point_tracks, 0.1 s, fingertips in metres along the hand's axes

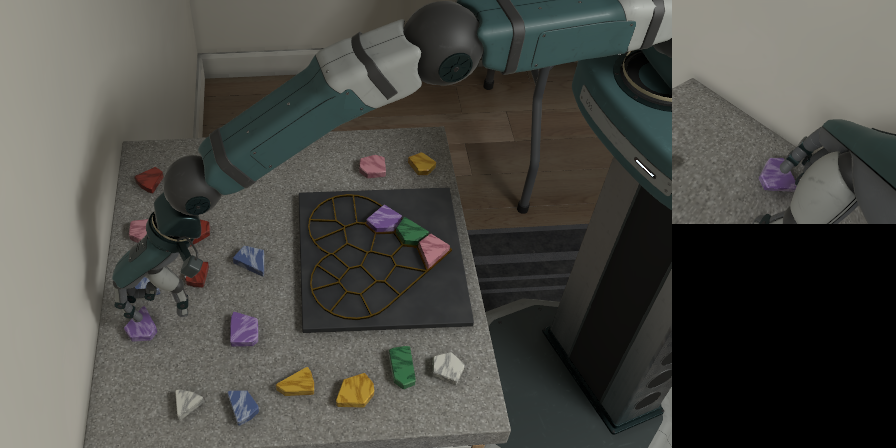R -256 126 1212, 18 73 65, -98 12 14, 34, tips 15 13 124, 16 80 125, 6 44 74. Base. Camera 1063, 0 -64 -77
0: (128.5, 251.5, 1.133)
1: (175.1, 308.8, 1.208)
2: (139.2, 312.9, 1.216)
3 thumb: (0.015, 0.013, 0.124)
4 index: (0.016, 0.080, 0.125)
5 middle: (0.006, 0.044, 0.074)
base: (0.000, 0.000, 0.000)

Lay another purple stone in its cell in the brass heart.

0: (129.9, 254.5, 1.139)
1: (176.3, 311.3, 1.214)
2: (140.6, 315.4, 1.221)
5 middle: (0.006, 0.044, 0.075)
